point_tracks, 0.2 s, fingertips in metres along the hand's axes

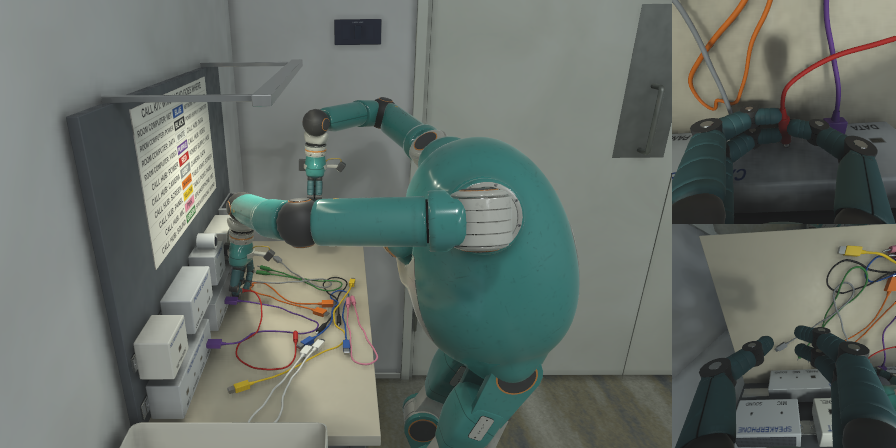R -59 -54 1458, -2 92 38, -1 38 -92, 23, tips 0 -20 146, 12 19 146, -12 19 147. L -245 175 1307, -9 92 38, -13 36 -92, 4, tips 0 11 129, 12 -10 130, -12 -9 131. Base. Camera 682, -1 -93 -38
0: (314.6, 163.1, 1.413)
1: (314.5, 201.4, 1.478)
2: (313.9, 206.6, 1.439)
3 thumb: (0.000, -0.020, 0.146)
4 index: (0.012, 0.019, 0.146)
5 middle: (-0.012, 0.019, 0.147)
10: (240.2, 249.2, 1.262)
11: (237.7, 293.9, 1.296)
12: (240.6, 289.4, 1.318)
13 thumb: (0.000, 0.011, 0.129)
14 index: (0.012, -0.010, 0.130)
15 middle: (-0.012, -0.009, 0.131)
base: (0.000, 0.000, 0.000)

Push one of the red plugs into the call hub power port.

0: (314.2, 163.1, 1.413)
1: (314.2, 201.3, 1.478)
2: (313.5, 206.5, 1.439)
3 thumb: (0.000, -0.021, 0.146)
10: (239.0, 249.1, 1.261)
11: (236.6, 293.4, 1.297)
12: (239.0, 289.5, 1.316)
13 thumb: (0.000, -0.009, 0.114)
14 index: (0.012, 0.007, 0.120)
15 middle: (-0.012, 0.009, 0.119)
